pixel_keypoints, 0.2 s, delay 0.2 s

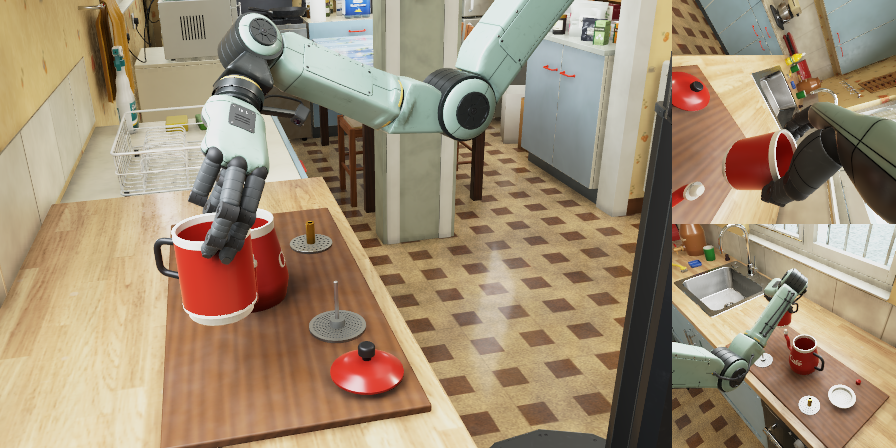R -148 11 821, -39 91 12, 31 25 -92, 86, tips 20 4 149, 30 109 151, 8 110 150, -14 52 67. Camera 538, -4 -92 -40

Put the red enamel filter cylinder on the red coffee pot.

R405311497371430509357455522t500519500i499492500m500490499r500500500
